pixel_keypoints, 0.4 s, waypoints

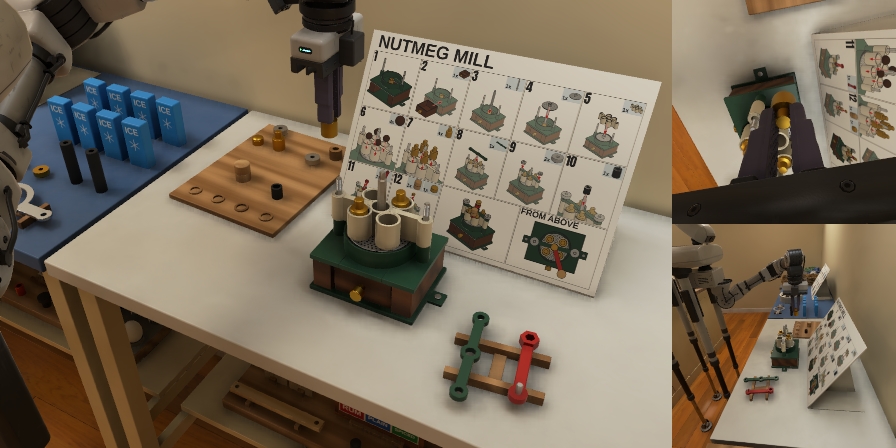R -9 -154 907, 1 80 60, 48 -53 70, 12. Base. Camera 645, -1 -80 -60

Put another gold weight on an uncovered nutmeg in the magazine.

R533201402528347414535337406
